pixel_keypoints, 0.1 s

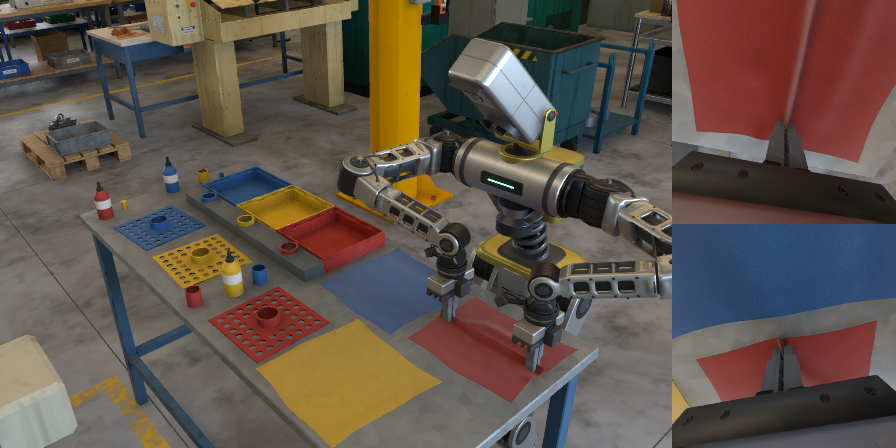R 269 217 1456, 4 88 47, 77 -33 55, 3. L 418 297 1296, 3 88 47, 77 -33 55, 3. Base. Camera 904, -4 -88 -47

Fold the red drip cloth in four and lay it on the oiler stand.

R613569498609634500613630497 L701635498696701497692706499 B500500500
